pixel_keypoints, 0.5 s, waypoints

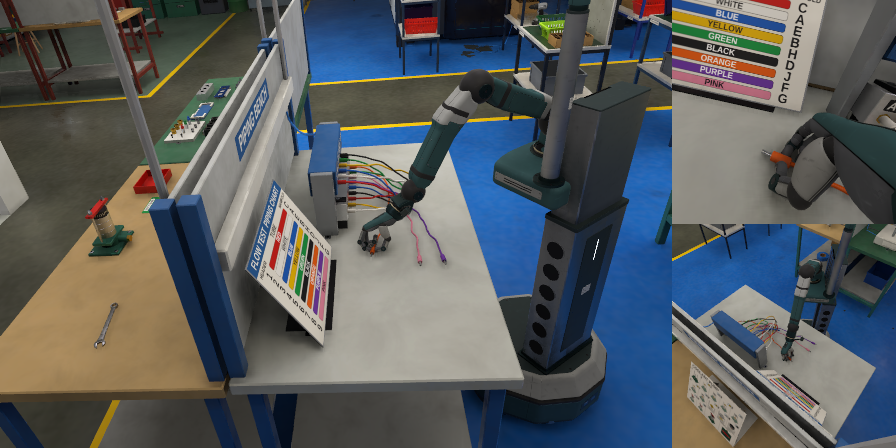R 118 94 1585, -5 99 10, -96 -8 26, 1, tips 18 34 106, 18 57 107, 7 44 65. Base. Camera 964, -9 -83 -55

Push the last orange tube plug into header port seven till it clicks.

R538448465538506466533505465t501509496i502491495m500501498 B500500500
